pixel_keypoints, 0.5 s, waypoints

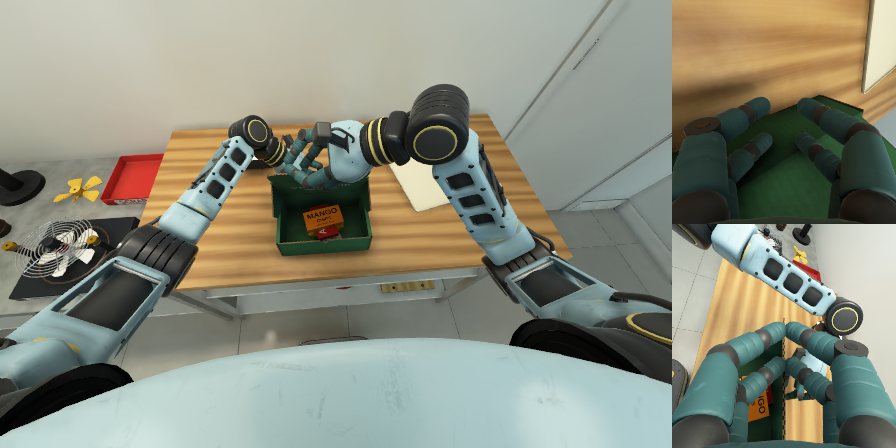R -61 -96 411, -81 8 58, -7 -100 4, 0, tips 19 -5 130, 19 8 130, -19 8 130, -19 -5 131. L -57 -110 686, 59 38 71, 81 -29 -51, 22, tips 19 19 131, 19 -19 131, -19 -19 131, -19 19 131. Base. Head -5 60. Camera 616, 0 -49 -87

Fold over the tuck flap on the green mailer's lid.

R522402552464434544463418544t500503499i500496498m500496499r500505498 L447404499485435496472445502t500499500i500500500m500500499r500499500 B500500500 E502499
